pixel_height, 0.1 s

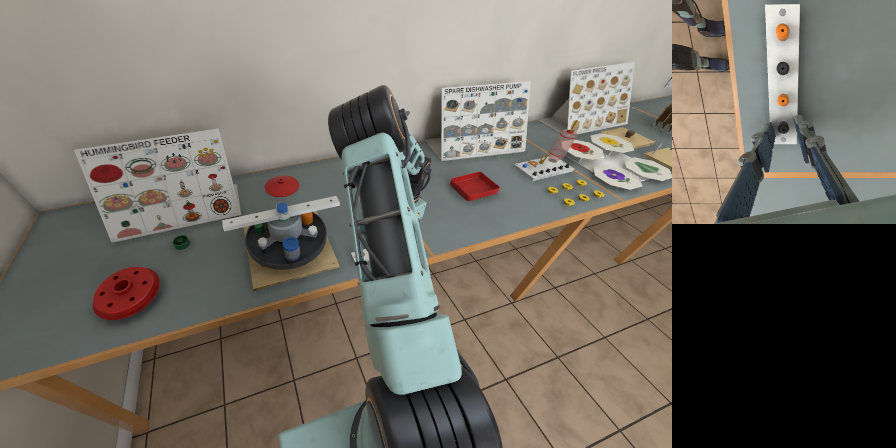R 195 693 612, 0 100 -1, -55 1 83, 31. Base. Camera 727, 0 71 70, 100 0 0

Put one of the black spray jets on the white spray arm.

R396240034500501501469
